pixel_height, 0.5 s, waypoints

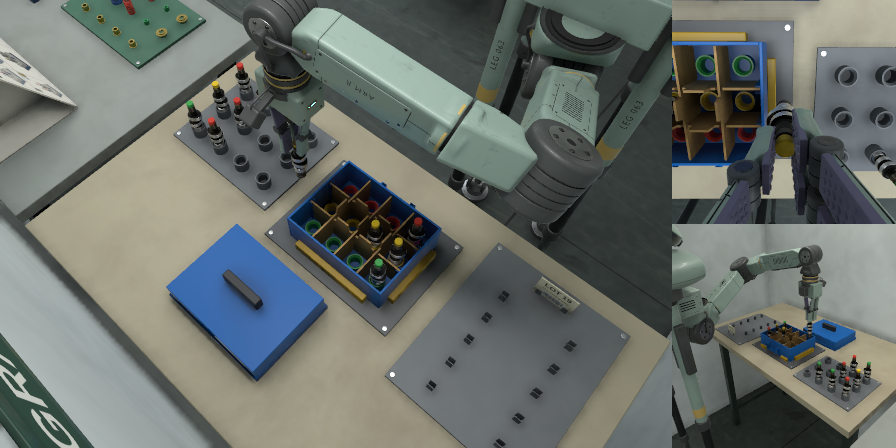R -78 695 522, -1 100 0, -74 -1 67, 11. Base. Camera 890, -2 88 47, 100 2 0

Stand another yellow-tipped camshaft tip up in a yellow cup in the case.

R351179175500500499489 B500500500
